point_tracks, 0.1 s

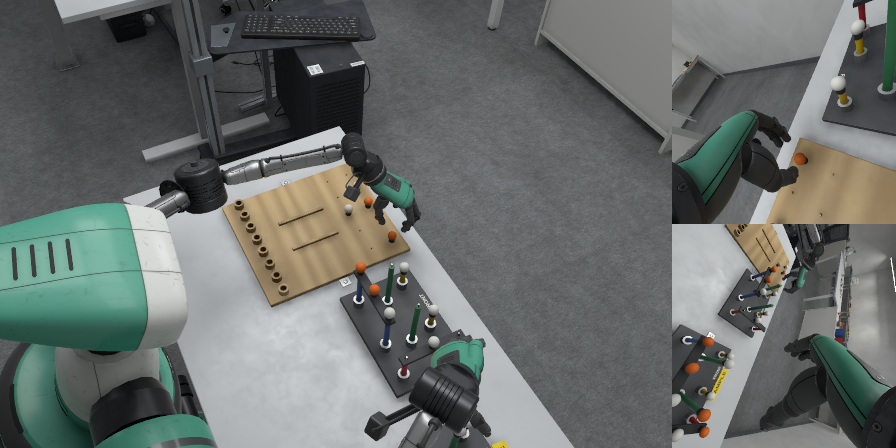R 200 248 936, 53 56 64, -15 -68 72, 96, tips 15 -12 123, 21 106 124, 4 106 125, -13 107 122, -28 104 102. L 134 -3 1475, -1 63 78, -97 -19 14, 38, tips 15 -21 124, 24 -73 126, 6 -73 125, -10 -40 66, -21 -39 59. Base. Camera 1211, 1 -63 -78
0: (435.5, 356.4, 0.860)
1: (483.0, 427.0, 0.895)
2: (459.3, 358.5, 0.978)
3: (0.015, -0.012, 0.123)
4: (0.021, 0.106, 0.124)
5: (0.004, 0.106, 0.125)
6: (-0.013, 0.107, 0.122)
7: (-0.028, 0.104, 0.102)
10: (397.2, 186.7, 1.382)
11: (380.4, 219.2, 1.479)
12: (404.9, 224.0, 1.471)
13: (0.015, -0.021, 0.124)
14: (0.024, -0.073, 0.126)
15: (0.006, -0.073, 0.125)
16: (-0.010, -0.040, 0.066)
17: (-0.021, -0.039, 0.059)
base: (0.000, 0.000, 0.000)

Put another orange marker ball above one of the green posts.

0: (435.6, 356.5, 0.860)
1: (483.1, 427.2, 0.894)
2: (459.4, 358.6, 0.978)
10: (396.6, 191.7, 1.392)
11: (380.0, 223.6, 1.489)
12: (404.4, 228.3, 1.481)
14: (0.024, -0.074, 0.125)
15: (0.006, -0.074, 0.125)
